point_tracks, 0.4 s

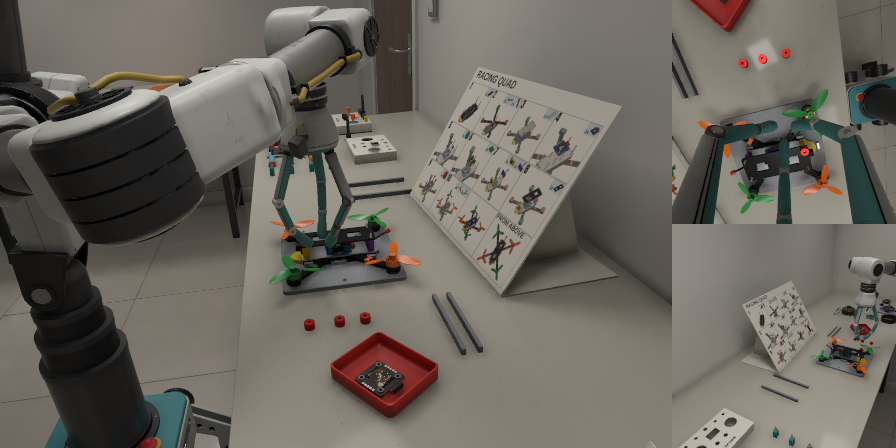R -25 21 774, 8 90 43, -80 -20 57, 23, tips 0 -18 200, 16 9 200, -15 10 200. Base. Camera 428, -8 -90 -42
0: (311.5, 162.7, 0.723)
1: (330.0, 239.4, 0.762)
2: (308.4, 233.3, 0.786)
3: (0.000, -0.018, 0.200)
4: (0.016, 0.009, 0.200)
5: (-0.015, 0.010, 0.200)
base: (0.000, 0.000, 0.000)

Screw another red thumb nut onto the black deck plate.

0: (342.7, 188.0, 0.656)
1: (363.3, 263.7, 0.712)
2: (334.4, 270.1, 0.702)
4: (0.015, 0.009, 0.199)
